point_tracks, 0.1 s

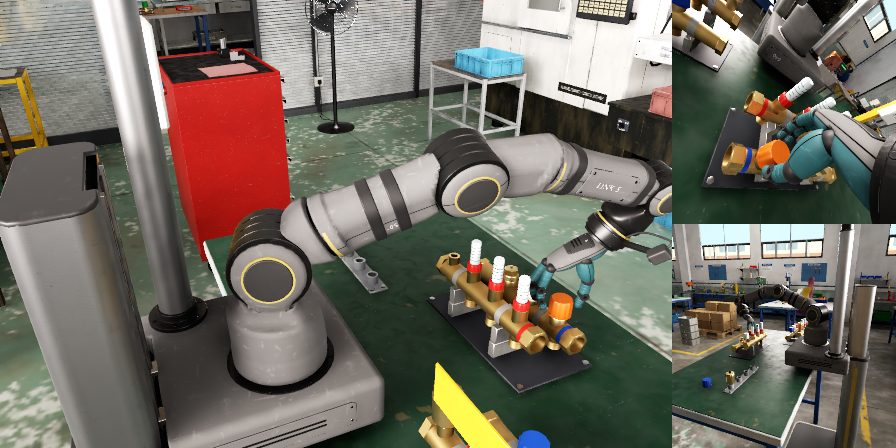R 351 120 864, 4 89 46, -99 -2 11, 41, tips 13 13 105, 20 66 106, 6 66 105. Base. Camera 620, -4 -89 -46
0: (571.1, 232.4, 0.809)
1: (579.1, 300.3, 0.860)
2: (538.9, 299.1, 0.867)
3: (0.013, 0.013, 0.105)
4: (0.020, 0.066, 0.106)
5: (0.006, 0.066, 0.105)
base: (0.000, 0.000, 0.000)

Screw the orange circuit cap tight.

0: (571.0, 232.6, 0.809)
1: (575.8, 300.4, 0.861)
2: (541.9, 299.2, 0.867)
3: (0.013, 0.017, 0.105)
4: (0.020, 0.060, 0.106)
5: (0.006, 0.061, 0.105)
